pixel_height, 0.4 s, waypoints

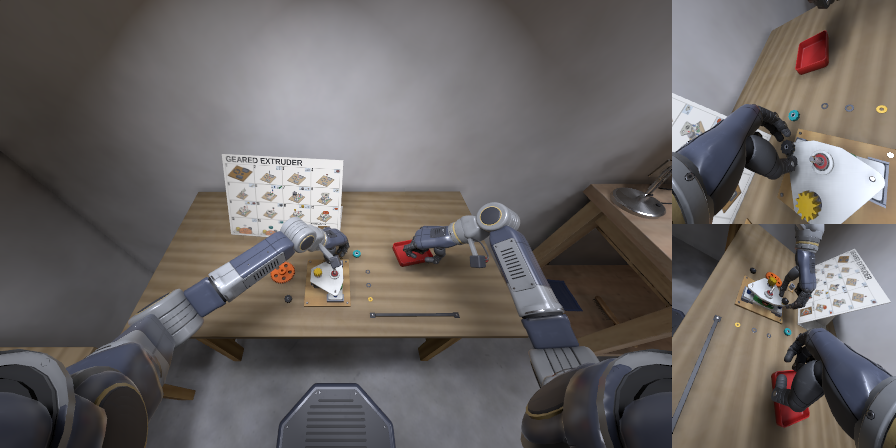R 249 607 370, -1 100 0, -94 -1 33, 11, tips 17 28 106, 17 66 108, 7 44 74, -10 40 66, -22 39 60. L -1 660 413, -1 100 0, -71 -1 -70, 32, tips 15 -23 125, 23 -70 125, 6 -70 126, -10 -40 66, -22 -39 59. Base. Head 0 50. Camera 734, 0 77 64, 100 0 0

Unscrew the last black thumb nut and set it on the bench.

R419258127500500500499t500500500i500500500m500500500r500500500l500500500 L334255074499580500500t499499500i500500500m500500500r500500500l500501499 B500500500
